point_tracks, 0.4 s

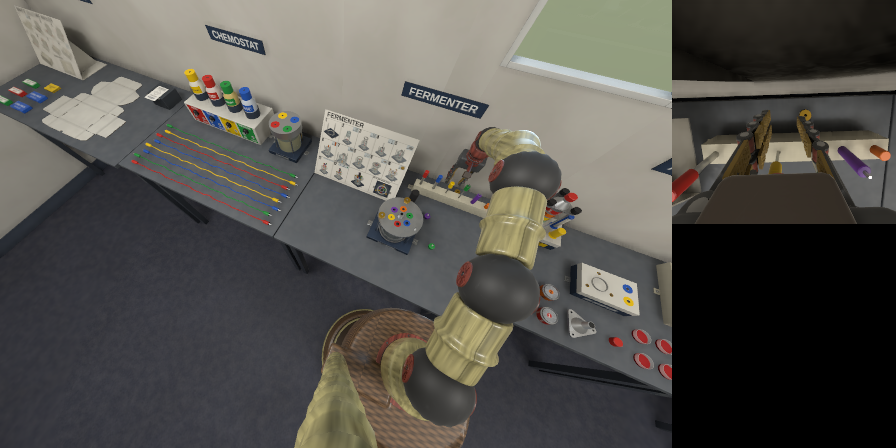R 545 -203 1047, 7 31 95, 90 38 -19, 42. Base. Camera 1722, 0 -43 -90
0: (466.7, 164.1, 0.933)
1: (447.4, 176.2, 1.052)
2: (461.1, 180.9, 1.041)
base: (0.000, 0.000, 0.000)

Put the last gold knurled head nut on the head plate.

0: (464.3, 167.0, 0.948)
1: (445.6, 178.3, 1.069)
2: (459.1, 183.0, 1.057)
